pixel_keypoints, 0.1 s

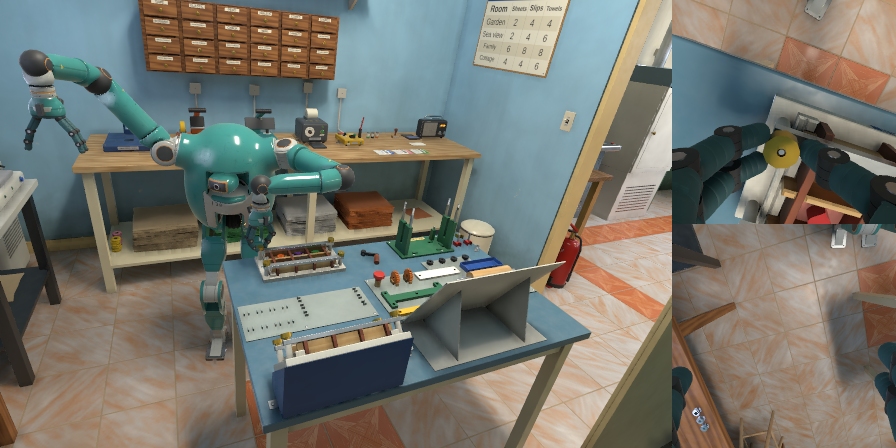R -850 -235 1175, -9 89 45, 98 0 19, 126, tips 0 -75 146, 12 74 147, -12 74 147. L -275 78 1412, -10 89 45, 78 -21 59, 21, tips 0 19 145, 12 -18 147, -12 -19 147. Base. Camera 805, 9 -89 -45

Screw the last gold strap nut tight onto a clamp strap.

R212323500 L424486500428526507420534494t500502500i500497500m500498500 B500500500
